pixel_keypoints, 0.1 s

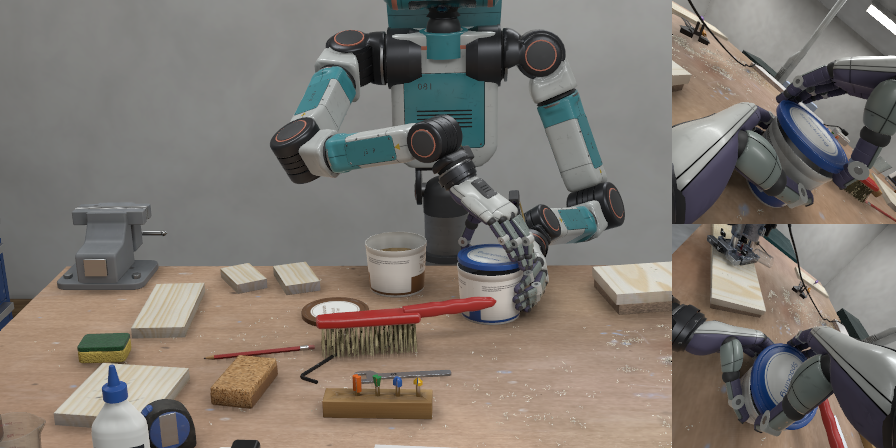R 266 52 1711, 5 95 31, 80 15 -58, 93, tips 15 -11 122, 22 110 115, 5 112 119, -12 112 115, -29 103 97. L 267 98 1723, -80 41 -43, -55 -24 80, 93, tips 16 9 123, 21 -104 119, 4 -101 123, -12 -100 119, -28 -96 101. Camera 1592, -5 -95 -31

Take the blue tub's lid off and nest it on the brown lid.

R657441500629537499687552501t500561492i498461505m500477503r501489504 L708541500637574497678599502t501444494i499529505m500517501r500508502l500500500
